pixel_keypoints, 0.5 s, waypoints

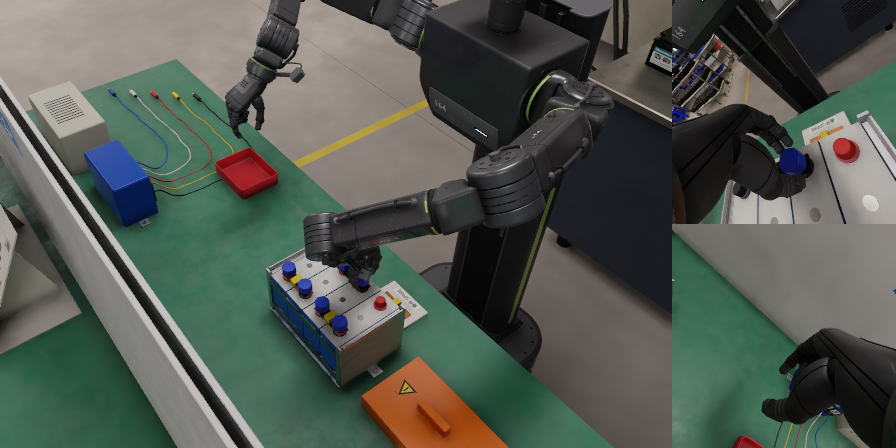R -186 -199 1315, 0 71 71, -80 43 -43, 21, tips 13 16 105, 13 62 105, 5 36 62, -8 34 56, -18 33 50. L 50 98 1174, 0 71 70, -60 56 -57, 32, tips 13 -17 104, 20 -62 105, 5 -61 105, -8 -34 55, -18 -33 50. Base. Camera 1055, 0 -71 -71

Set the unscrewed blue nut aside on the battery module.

R406285500t500500500i501500500m500500499r500500500l500500500 L527508500521582506529568494t500489498i499507499m500509499r500500500l500500499 B500500500
